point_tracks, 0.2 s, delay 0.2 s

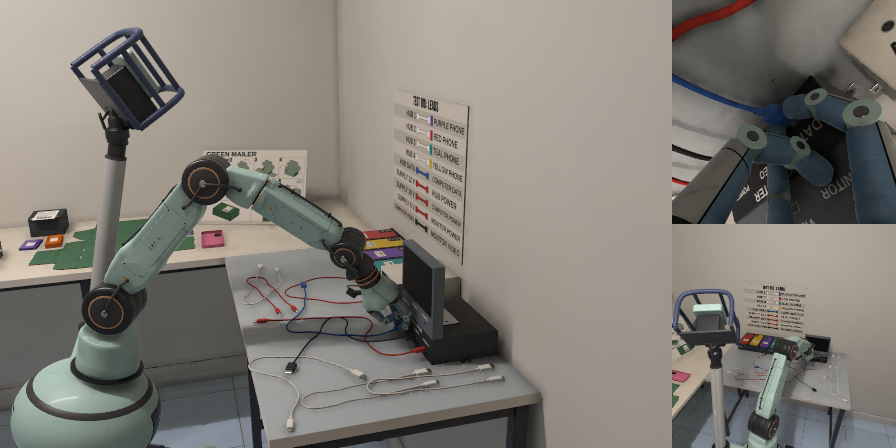R 157 249 1489, 52 77 37, 79 -59 13, 21, tips 0 28 100, 15 -1 138, -12 -1 137. Base. Camera 710, -2 -95 -30
0: (375.6, 289.4, 1.444)
1: (393.4, 330.9, 1.486)
2: (406.5, 320.5, 1.491)
3: (0.000, 0.028, 0.100)
4: (0.015, -0.001, 0.138)
5: (-0.012, -0.001, 0.137)
base: (0.000, 0.000, 0.000)

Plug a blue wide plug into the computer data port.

0: (375.8, 289.3, 1.445)
1: (393.4, 331.0, 1.486)
2: (406.9, 320.3, 1.492)
4: (0.022, 0.005, 0.137)
5: (-0.019, 0.004, 0.136)
